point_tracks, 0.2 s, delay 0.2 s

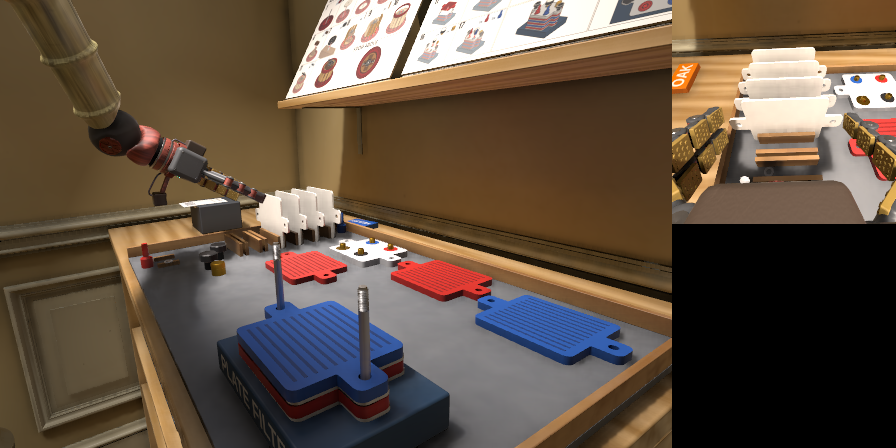R -181 -61 871, 75 36 55, 53 16 -83, 132. Camera 252, -4 -97 -23
0: (197.8, 170.3, 0.804)
1: (238.5, 191.1, 0.934)
2: (264.3, 198.6, 0.808)

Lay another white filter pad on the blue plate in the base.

0: (214.4, 176.8, 0.823)
1: (252.2, 195.9, 0.952)
2: (279.4, 204.0, 0.826)
